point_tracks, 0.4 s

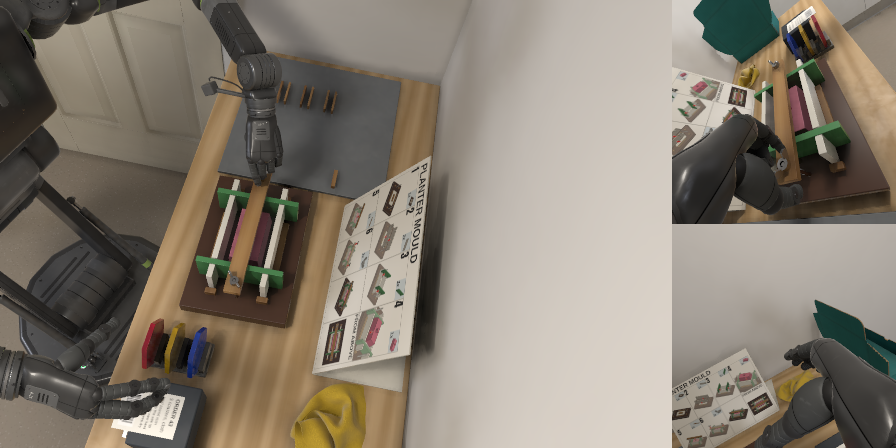R -276 182 749, 60 -25 76, 68 66 -32, 96, tips 15 -12 123, 21 106 124, 4 106 125, -13 107 122, -28 104 102. L -177 -122 1213, -10 48 87, -11 -88 47, 29, tips 15 -17 125, 13 -79 126, 6 -43 74, -10 -41 66, -22 -39 59. Base. Camera 1151, 10 -48 -87
0: (48.0, 397.9, 0.658)
1: (111.8, 324.5, 0.767)
2: (159.4, 386.1, 0.730)
3: (0.015, -0.012, 0.123)
4: (0.021, 0.106, 0.124)
5: (0.004, 0.106, 0.125)
6: (-0.013, 0.107, 0.122)
7: (-0.028, 0.104, 0.102)
10: (254.1, 135.0, 1.109)
11: (255.5, 159.4, 1.225)
12: (256.4, 177.5, 1.202)
13: (0.015, -0.017, 0.125)
14: (0.013, -0.079, 0.126)
15: (0.006, -0.043, 0.074)
16: (-0.010, -0.041, 0.066)
17: (-0.022, -0.039, 0.059)
base: (0.000, 0.000, 0.000)

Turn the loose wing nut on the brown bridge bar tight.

0: (47.4, 397.6, 0.657)
1: (111.3, 324.3, 0.767)
2: (158.9, 385.9, 0.730)
10: (249.1, 126.8, 1.118)
11: (250.8, 151.8, 1.234)
12: (251.6, 169.7, 1.211)
14: (0.015, -0.078, 0.125)
16: (-0.010, -0.041, 0.065)
17: (-0.021, -0.039, 0.058)
